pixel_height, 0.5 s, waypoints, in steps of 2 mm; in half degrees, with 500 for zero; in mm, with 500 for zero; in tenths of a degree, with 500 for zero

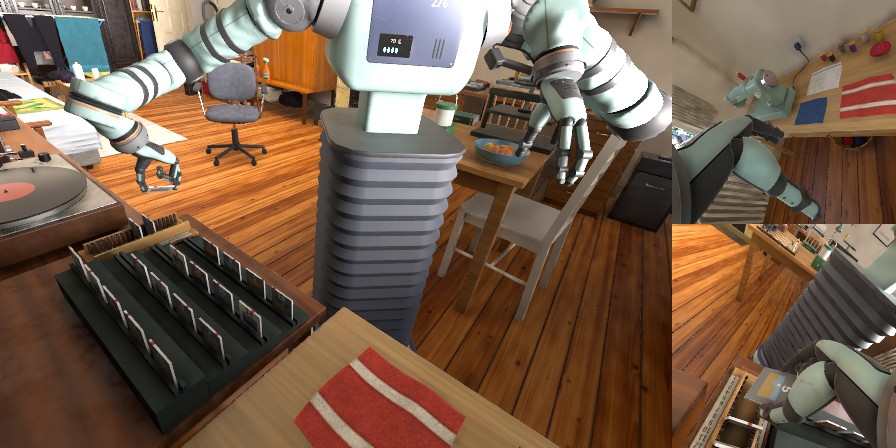R -351 333 649, -21 98 5, 80 14 59, 30, tips 13 10 104, 13 68 105, 5 38 53. L 312 157 462, 0 100 0, -13 0 99, 81, tips 13 10 103, 18 -89 104, 3 -90 105. Base. Camera 1217, 4 52 85, 100 -7 0

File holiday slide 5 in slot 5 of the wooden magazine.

R158185443502564495486t500509499i500492499m500500500 L540162530500500500500 B500500500
